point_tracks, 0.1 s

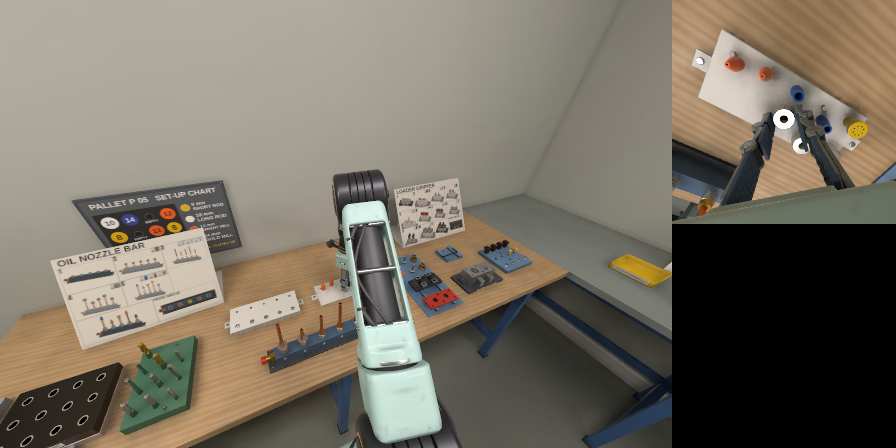R 42 241 907, 0 83 56, 39 -51 77, 31. Base. Camera 740, 0 -83 -55
0: (346.3, 260.6, 0.840)
1: (343.2, 287.1, 0.888)
2: (347.6, 278.1, 0.926)
base: (0.000, 0.000, 0.000)

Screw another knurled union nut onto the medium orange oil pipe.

0: (346.3, 260.0, 0.839)
1: (344.6, 283.8, 0.898)
2: (346.3, 280.3, 0.913)
